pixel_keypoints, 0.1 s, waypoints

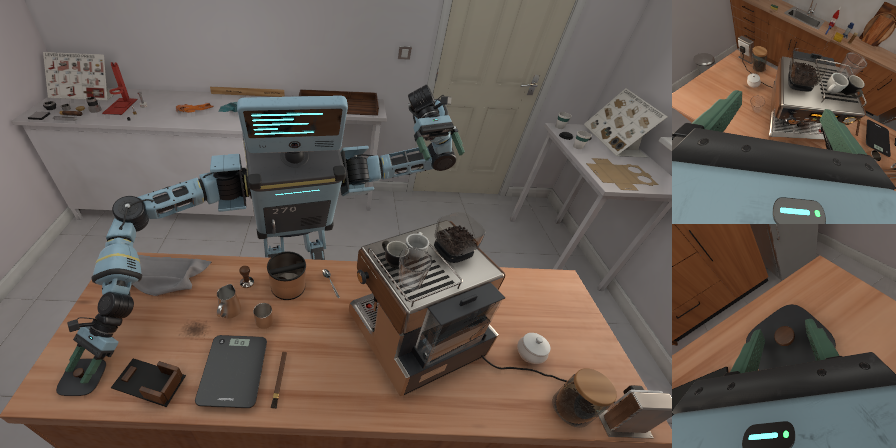R -737 426 1060, -42 89 -17, -87 -35 34, 58. L 333 -218 1143, 26 91 -32, -95 18 -26, 110. Base. Camera 1075, 3 -75 -66

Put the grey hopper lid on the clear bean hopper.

R265661500247723507240716492 L593346500588397501624389501 B500500500
